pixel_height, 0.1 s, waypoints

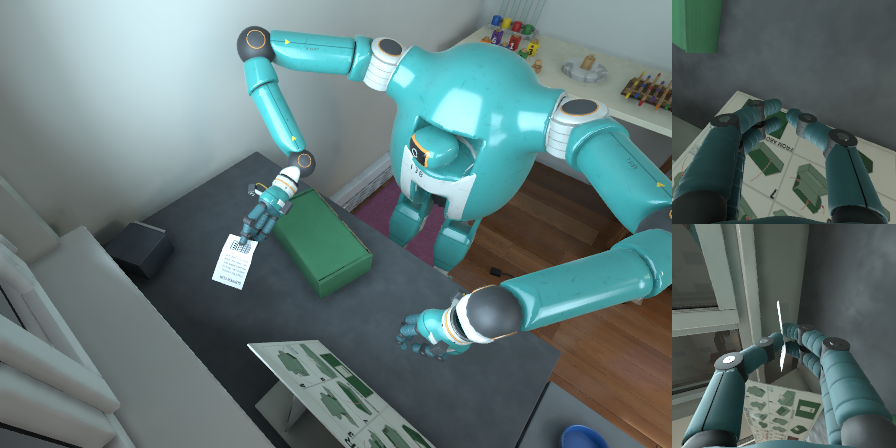R -208 676 513, -53 34 -78, 15 94 31, 0, tips 0 -7 145, 12 5 147, -12 6 146. L 151 679 267, -30 94 18, 80 35 -49, 4, tips 0 11 146, 12 -10 146, -12 -10 146. Base. Camera 838, 0 77 64, 100 -1 0

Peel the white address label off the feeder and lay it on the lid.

R264247165499500501500t500509496i500493497m500494498 L413343161500499500499t500500500i500500500m500501500 B500500500
